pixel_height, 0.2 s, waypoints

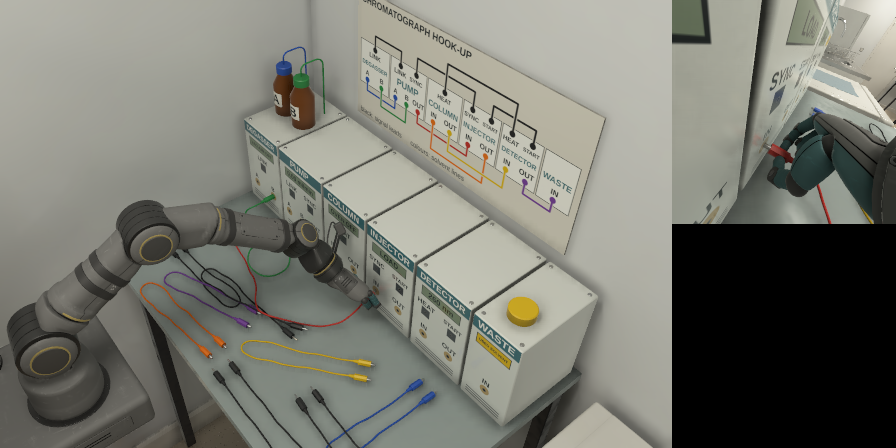R 54 1117 955, 35 89 28, 62 0 -78, 3, tips 15 27 90, 16 48 92, 5 38 52. Base. Camera 1163, -1 68 73, 100 1 0

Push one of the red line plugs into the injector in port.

R368297051506506492497t502508496i501491495m500500500 B500500500
